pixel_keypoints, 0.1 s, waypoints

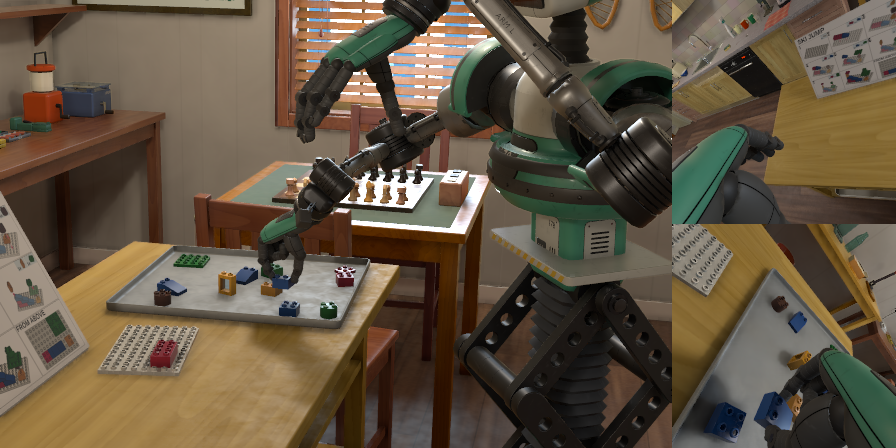R -98 94 1816, 6 89 46, -95 -9 31, 15, tips 15 25 124, 15 66 125, 7 45 63, -10 42 56, -22 42 51. L 19 -114 1177, -2 96 26, 96 -6 27, 96, tips 15 12 123, 21 -106 124, 4 -106 125, -13 -107 122, -28 -104 102. Base. Camera 637, 2 -97 -26

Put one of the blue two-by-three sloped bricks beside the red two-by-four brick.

R418498477430587479419585477t502522494i503479493m500500500r500500500l501499501 L518204501562354501469358501 B500500500
